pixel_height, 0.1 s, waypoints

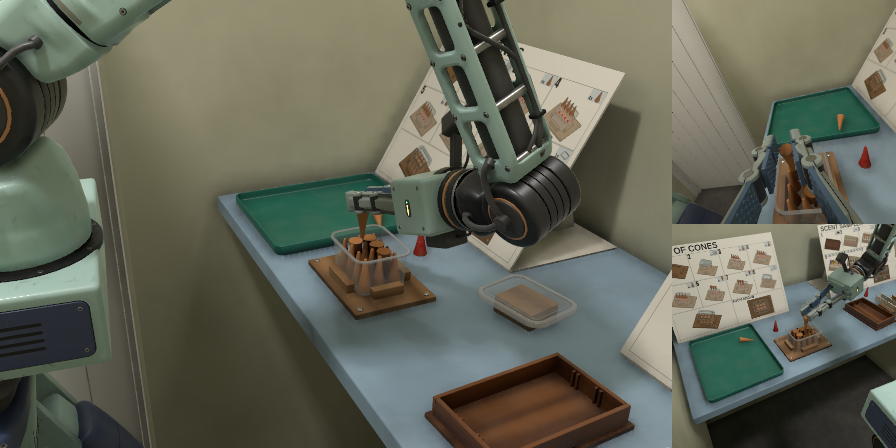R 41 347 827, -49 33 80, 85 1 52, 19. Camera 476, 0 42 91, 100 0 0

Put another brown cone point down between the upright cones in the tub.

R367209112499500500498
